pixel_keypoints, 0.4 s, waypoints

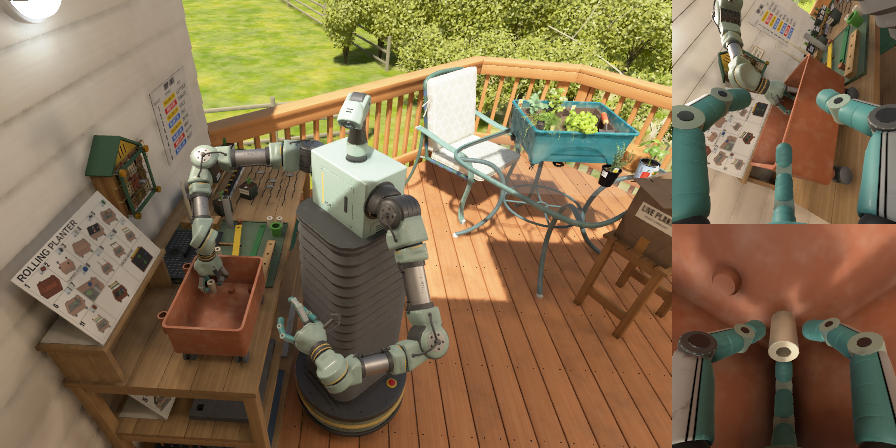R -458 218 1469, -11 72 68, -97 5 -22, 40, tips 0 -28 147, 24 14 147, -24 14 147. L -127 256 1174, -53 -52 67, 73 12 67, 67, tips 0 42 146, 36 -21 147, -36 -21 146. Base. Camera 1999, 1 -79 -61

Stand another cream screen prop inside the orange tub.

R369540479383572481363574479t500499500i502500500m499501500 L476672500469628503443629497i500500500m500500500 B500500500
